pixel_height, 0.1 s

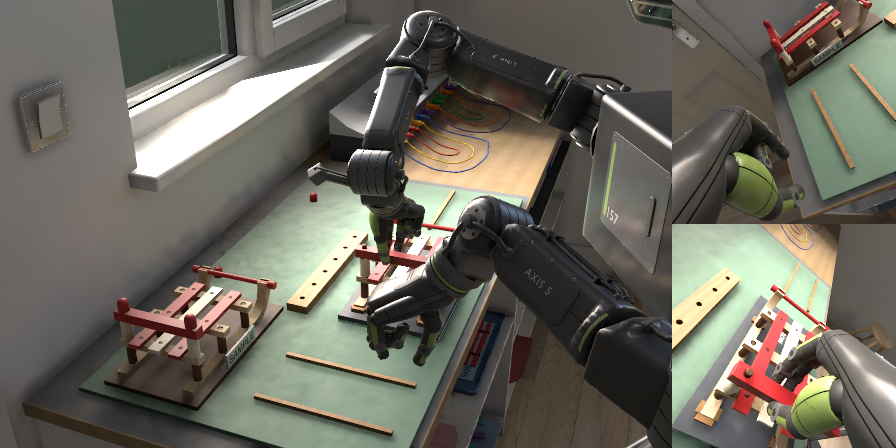R 76 632 1115, 1 100 1, 41 -1 91, 13, tips 14 32 124, 24 60 125, 6 60 125, -10 43 56, -22 42 51. L 69 577 764, 0 100 0, 95 0 -30, 17, tips 15 -24 124, 15 -70 126, 6 -44 74, -10 -40 66, -21 -40 59. Base. Camera 763, -1 46 89, 100 2 0

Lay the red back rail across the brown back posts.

R388253130500500500487t502516495i498491497m500492497r500500500l500500500 L400351186500500500501t500500500i500500500m500500500r500499500l500500500 B500500500
